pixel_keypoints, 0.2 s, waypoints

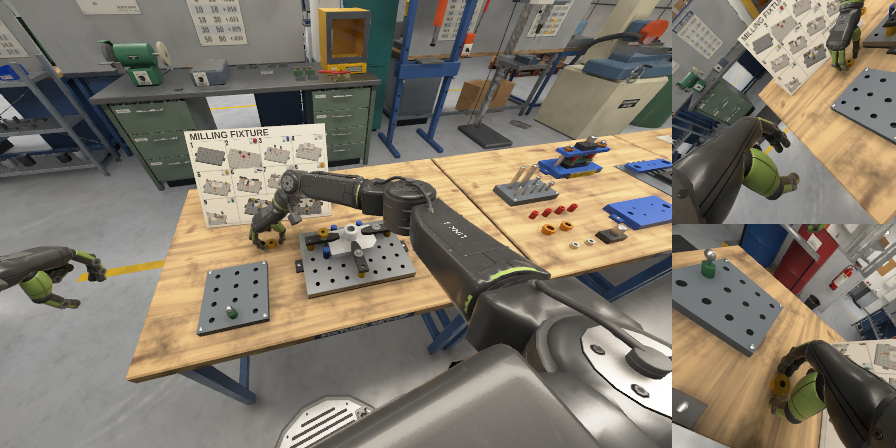R -198 57 710, 0 69 73, -98 16 -15, 39, tips 15 20 124, 24 74 125, 6 74 125, -10 40 66, -21 39 59. L -488 126 447, 0 70 72, -4 72 -70, 39, tips 15 -20 124, 24 -74 125, 6 -74 125, -10 -40 66, -21 -39 59. Base. Head -23 46. Camera 572, 0 -69 -72

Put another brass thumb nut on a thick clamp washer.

R426484500443524499427529501t500505500i500495500m500495500r500500500l500500500 L189538500t500500500m499500500r500500500l500500500 B500500500
